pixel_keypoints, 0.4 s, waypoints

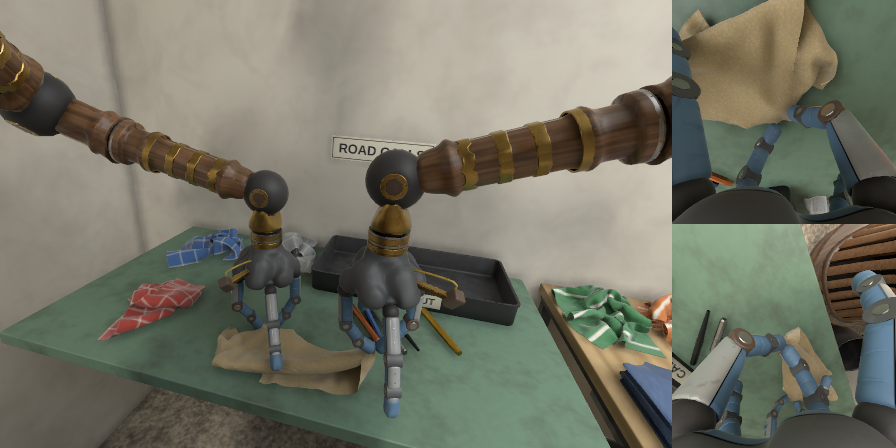R 64 202 557, -6 93 37, -99 -2 -11, 0, tips 0 -10 175, 115 0 177, 0 8 174, -116 0 177. L -146 205 714, -6 93 37, -96 5 -29, 19, tips 0 20 179, 142 0 161, 0 -19 179, -144 0 160. Base. Camera 485, 6 -93 -36

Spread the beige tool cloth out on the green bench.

R545587500543679500531679500t500504498i500500500m501495496r500500500 L431572504421647503442643504t500500500i504500496m500500500r497500497 B500500500
